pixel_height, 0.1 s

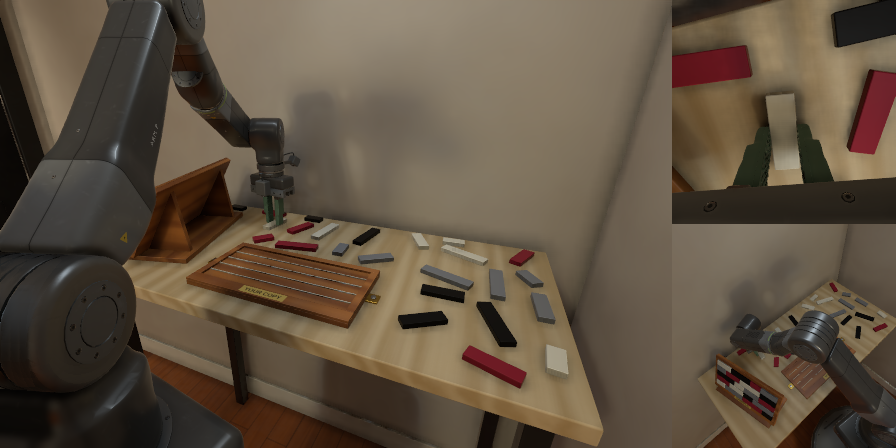R -166 322 849, 0 100 0, 85 0 -52, 23. Base. Camera 342, 0 37 93, 100 0 0

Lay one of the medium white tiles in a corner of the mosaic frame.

R273215028500503500491 B500500500
